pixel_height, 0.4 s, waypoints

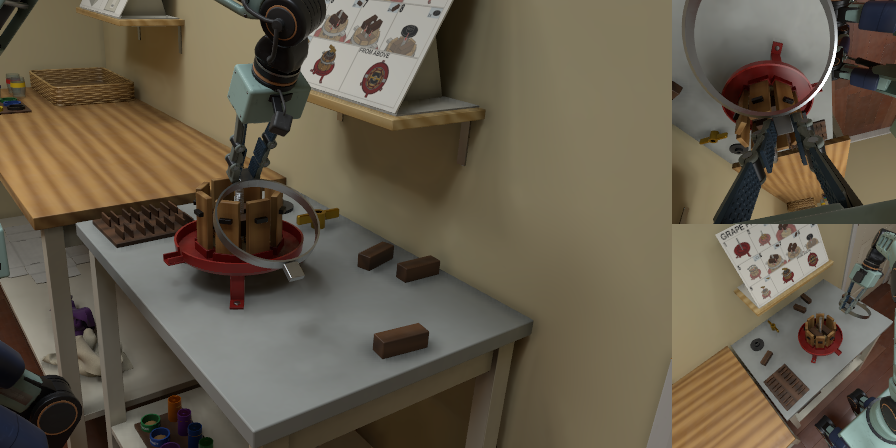R -127 305 983, -27 87 42, -84 0 -55, 23. Base. Camera 550, 2 37 93, 100 -5 0

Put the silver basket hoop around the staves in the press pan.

R226104313500496500477 B500500500
